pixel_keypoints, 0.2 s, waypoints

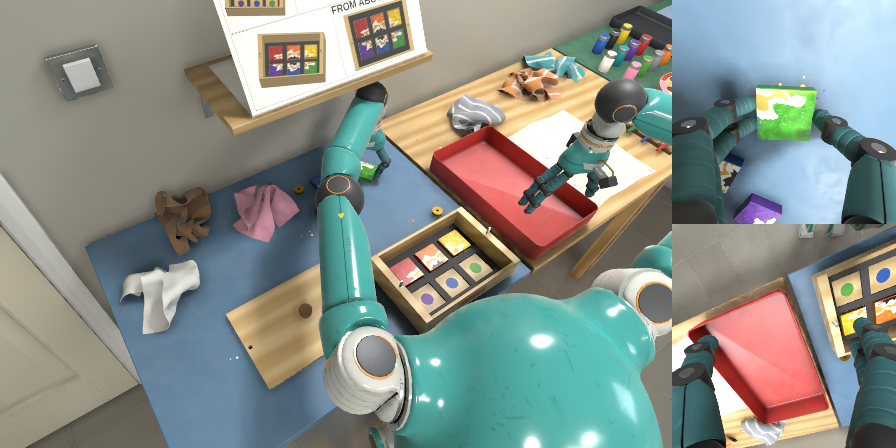R 456 -54 918, -4 62 78, -97 18 -19, 126, tips 0 -75 146, 12 74 147, -12 74 147. L 77 -150 1204, -1 58 81, 93 30 -21, 53, tips 0 36 146, 12 -34 147, -12 -34 147. Base. Camera 862, 3 -63 -78

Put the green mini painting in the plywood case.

L531365500538420501518411498t500487498i500508499m500508499 B500500500
